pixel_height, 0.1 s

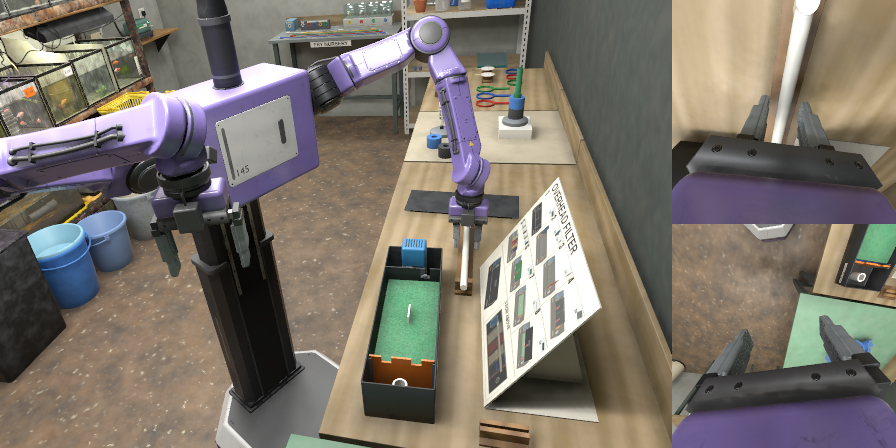R -230 412 585, 0 100 0, 100 0 9, 94. L 271 758 1062, 0 100 0, 97 0 -25, 41. Base. Camera 791, -5 53 85, 100 10 0

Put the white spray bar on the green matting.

R208259379 L466241033500500500500 B500500500
